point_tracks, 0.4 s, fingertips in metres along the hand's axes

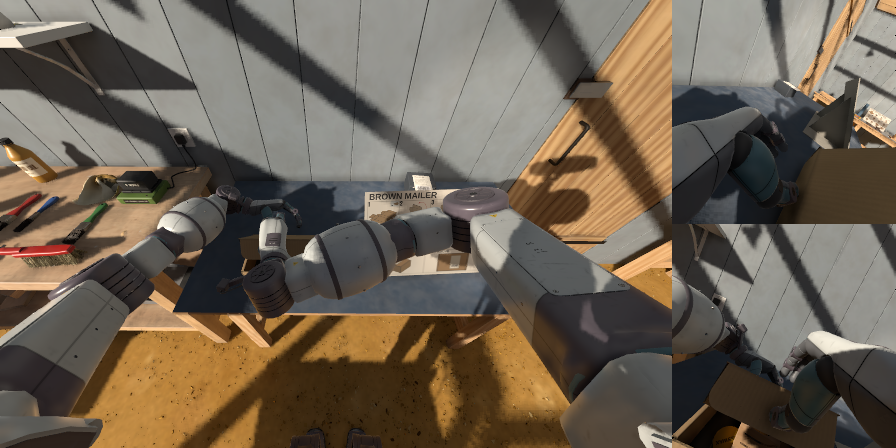R -181 47 669, -16 16 97, 2 -99 16, 54, tips 21 20 153, 30 94 155, 6 95 155. L -177 15 864, 62 78 -2, -69 54 -48, 55, tips 22 -21 153, 30 -96 155, 6 -96 155. Base. Head 0 49. Camera 1517, 0 -66 -75
0: (269.0, 234.2, 0.552)
1: (273.5, 251.2, 0.663)
2: (275.0, 226.3, 0.675)
3 thumb: (0.021, 0.020, 0.153)
4 index: (0.030, 0.094, 0.155)
5 middle: (0.006, 0.095, 0.155)
10: (269.8, 202.6, 0.866)
11: (281.1, 232.4, 0.846)
12: (296.6, 221.7, 0.882)
13 thumb: (0.022, -0.021, 0.153)
14 index: (0.030, -0.096, 0.155)
15 middle: (0.006, -0.096, 0.155)
base: (0.000, 0.000, 0.000)
head: (-0.001, 0.849)

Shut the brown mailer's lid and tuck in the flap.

0: (270.5, 245.3, 0.567)
1: (275.3, 257.1, 0.682)
2: (276.2, 232.7, 0.689)
5 middle: (0.006, 0.094, 0.155)
10: (269.9, 202.9, 0.867)
11: (281.1, 232.7, 0.846)
12: (296.7, 221.9, 0.883)
13 thumb: (0.022, -0.020, 0.153)
14 index: (0.030, -0.097, 0.154)
15 middle: (0.006, -0.097, 0.154)
head: (0.001, 0.848)
